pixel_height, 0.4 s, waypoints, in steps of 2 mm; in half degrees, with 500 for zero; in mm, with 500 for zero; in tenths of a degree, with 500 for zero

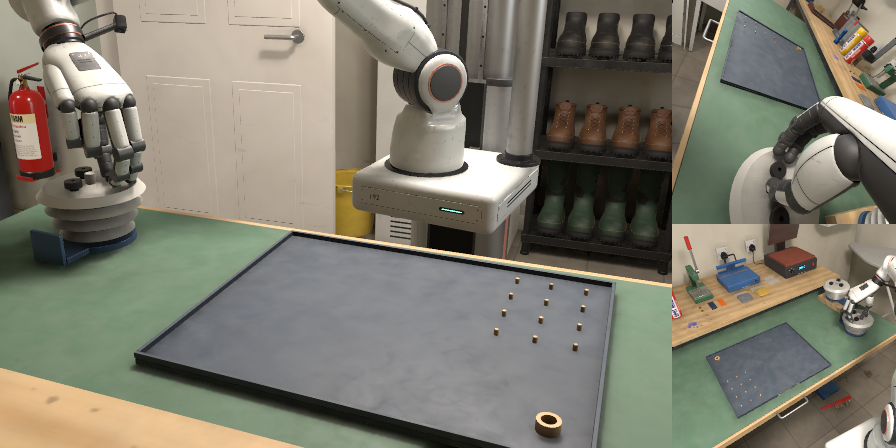R -344 319 1049, 0 100 1, 66 0 -75, 34, tips 22 39 177, 34 94 178, 9 94 178, -14 57 94, -30 55 85. Base. Camera 1263, 0 36 93, 100 0 0

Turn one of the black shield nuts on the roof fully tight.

R113169471500500500490t500505500i500494500m500495500r500500500l500500500
